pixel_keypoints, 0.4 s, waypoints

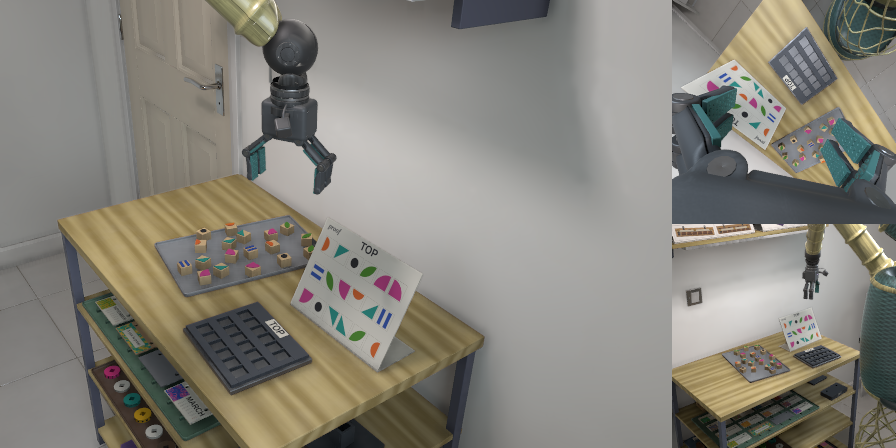R -82 -73 1151, -4 88 47, -93 -21 30, 112. Base. Camera 825, 4 -88 -47

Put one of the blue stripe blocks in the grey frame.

R447341533466444537428430526 B500500500
